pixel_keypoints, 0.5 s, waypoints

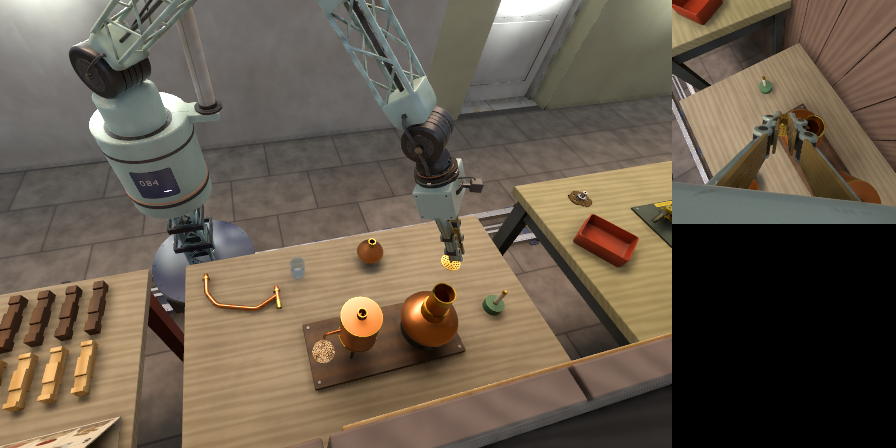R 304 67 869, 37 71 59, -41 70 -58, 12. Base. Camera 1027, 5 -63 -78

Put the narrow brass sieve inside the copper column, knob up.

R605526450615572448612584453 B500500500
